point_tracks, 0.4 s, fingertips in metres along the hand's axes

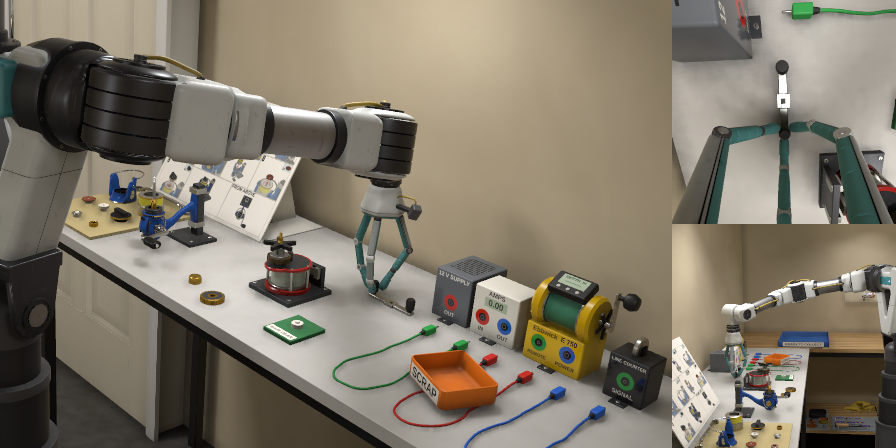R 76 118 1759, -8 95 30, -97 -2 -22, 17, tips 0 -14 199, 13 8 199, -13 8 199. Base. Camera 715, 9 -94 -33
0: (380.1, 224.9, 1.723)
1: (383.1, 283.6, 1.763)
2: (364.9, 283.6, 1.755)
3 thumb: (0.000, -0.014, 0.199)
4 index: (0.013, 0.008, 0.199)
5 middle: (-0.013, 0.008, 0.199)
base: (0.000, 0.000, 0.000)

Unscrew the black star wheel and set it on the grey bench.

0: (383.0, 201.0, 1.705)
1: (395.0, 260.8, 1.750)
2: (358.0, 260.2, 1.735)
3 thumb: (0.000, -0.035, 0.199)
4 index: (0.031, 0.017, 0.199)
5 middle: (-0.030, 0.018, 0.199)
